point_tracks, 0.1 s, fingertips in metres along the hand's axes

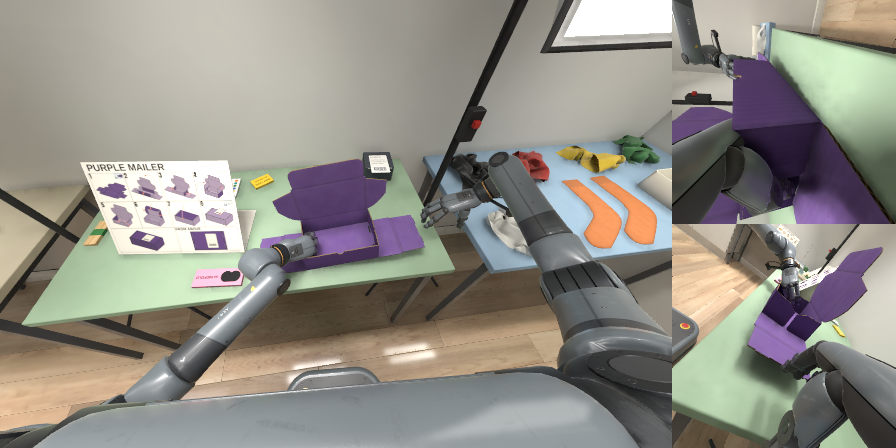R 357 -1 751, -9 61 79, -100 -9 -4, 96, tips 17 -13 122, 29 102 125, 6 107 125, -18 107 121. L -101 68 757, -5 -16 99, -98 21 -1, 0, tips 15 -40 122, 24 -53 124, 6 -53 124, -13 -53 120. Base. Head -4 52. Camera 661, 0 -62 -79
0: (460.6, 197.4, 0.656)
1: (458.5, 224.2, 0.753)
2: (424.7, 221.0, 0.748)
3 thumb: (0.017, -0.013, 0.122)
4 index: (0.029, 0.102, 0.125)
5 middle: (0.006, 0.107, 0.125)
6 ring: (-0.018, 0.107, 0.121)
10: (301.4, 253.6, 0.639)
11: (302.1, 243.6, 0.757)
12: (307.9, 242.4, 0.757)
13 thumb: (0.015, -0.040, 0.122)
14 index: (0.024, -0.053, 0.124)
15 middle: (0.006, -0.053, 0.124)
16 ring: (-0.013, -0.053, 0.120)
base: (0.000, 0.000, 0.000)
head: (-0.072, 0.908)

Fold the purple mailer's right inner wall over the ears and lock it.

0: (459.1, 200.1, 0.665)
1: (457.0, 226.2, 0.762)
2: (423.7, 223.0, 0.757)
4 index: (0.029, 0.106, 0.124)
10: (297.8, 256.6, 0.644)
11: (301.2, 245.2, 0.762)
12: (306.8, 243.8, 0.761)
13 thumb: (0.021, -0.072, 0.105)
14 index: (0.023, -0.035, 0.115)
15 middle: (0.006, -0.045, 0.119)
16 ring: (-0.013, -0.050, 0.119)
